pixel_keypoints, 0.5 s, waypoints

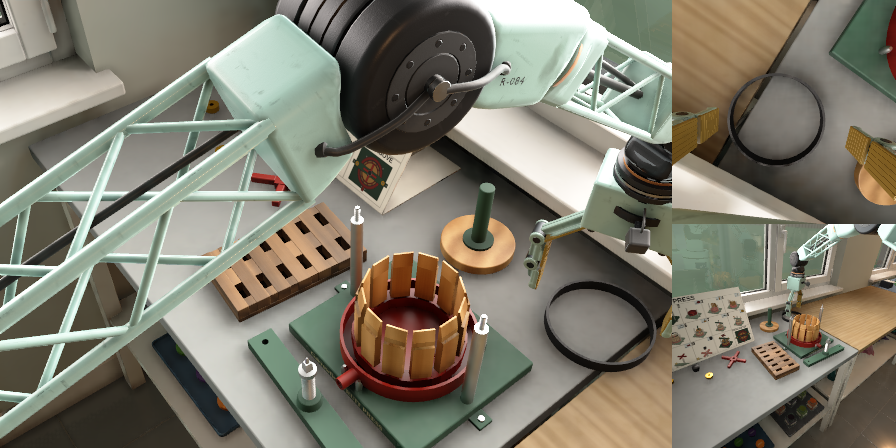R 376 116 1085, -2 71 70, -89 -33 31, 175. Base. Camera 906, -1 -71 -71

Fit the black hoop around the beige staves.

R783557523830676521698605522 B500500500
